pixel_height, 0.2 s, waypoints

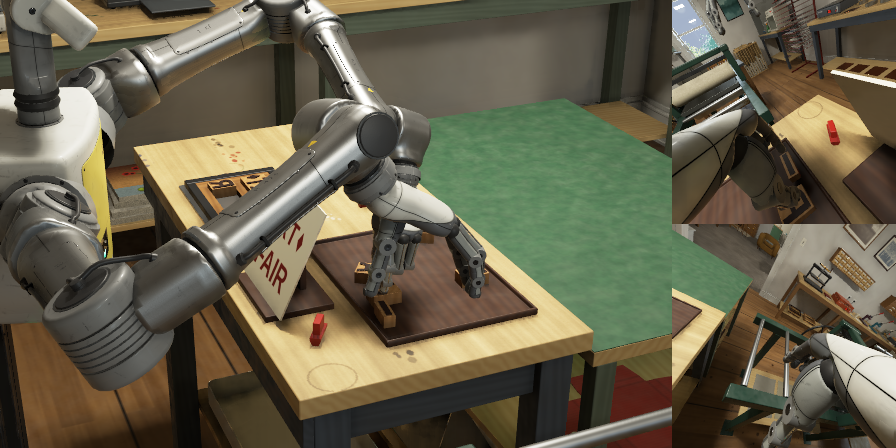R 100 661 1204, 0 100 0, 100 0 9, 104, tips 9 -10 133, 25 112 135, 7 113 135, -11 113 131. L 66 854 1579, -21 98 -3, -19 -1 98, 35, tips 13 -15 134, 16 -85 135, 7 -47 80, -11 -43 71. Base. Camera 928, 0 44 90, 100 0 0

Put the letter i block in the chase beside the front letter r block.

R419281267 L385281074499492500501t500500500i500500500m500500500r500500499 B500500500
